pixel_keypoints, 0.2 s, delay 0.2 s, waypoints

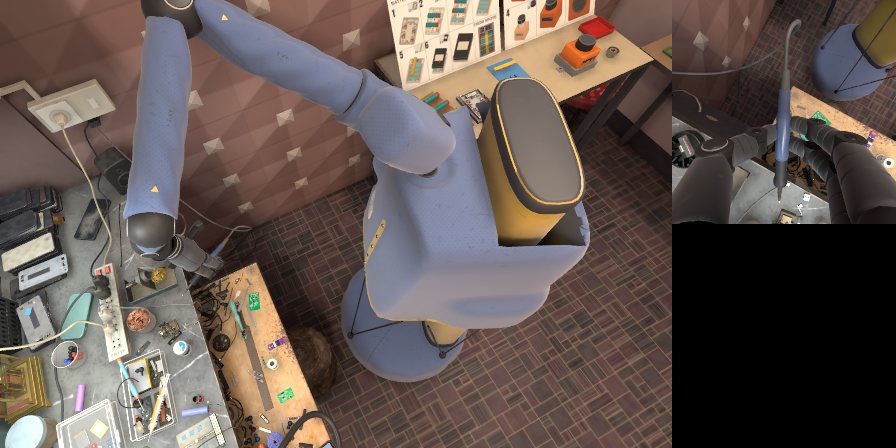R -354 102 1094, 17 26 95, 78 55 -29, 12, tips 0 -19 176, 15 15 177, -15 15 178. Base. Camera 1849, -6 -47 -88

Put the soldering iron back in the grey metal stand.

R330516531356531523358539524t500520492i500482492m500483493 B500500500
